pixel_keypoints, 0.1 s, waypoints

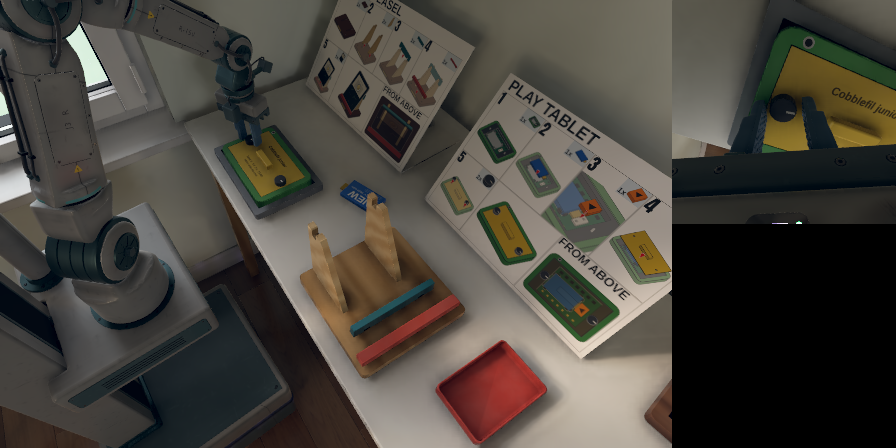R -205 -205 991, 1 60 80, 86 40 -32, 34. Camera 1473, -2 -60 -80

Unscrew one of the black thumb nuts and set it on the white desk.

R404307499410368494417372505
